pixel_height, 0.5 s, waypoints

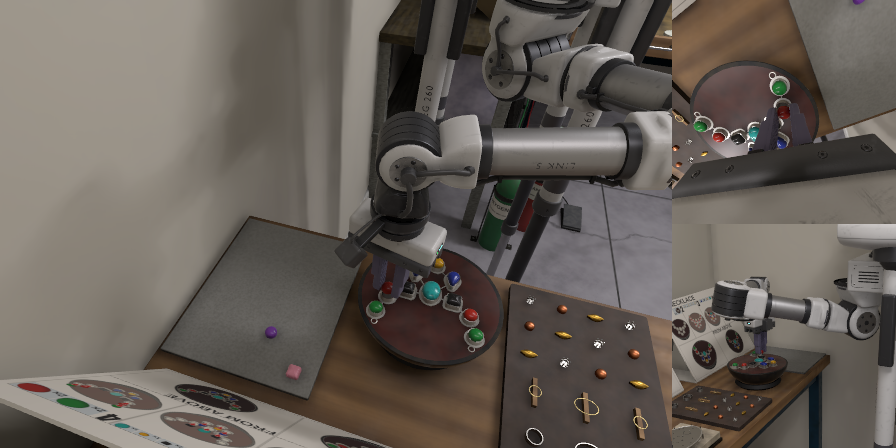R 77 490 373, 0 100 0, -85 0 52, 17. Camera 590, 1 71 71, 100 -1 0

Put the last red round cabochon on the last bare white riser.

R388286095500500500496
